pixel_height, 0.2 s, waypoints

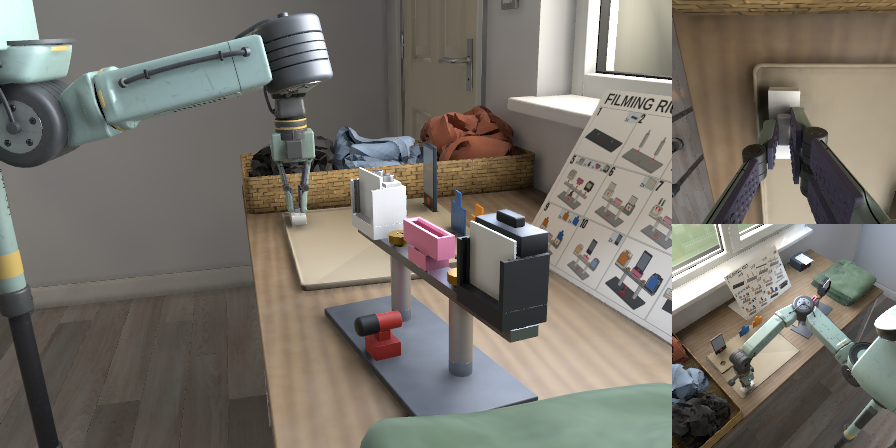R -97 329 1245, 0 100 0, 99 -1 15, 11. Base. Camera 376, -1 29 96, 100 5 0

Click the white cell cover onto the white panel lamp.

R297190075500499501489 B500500500
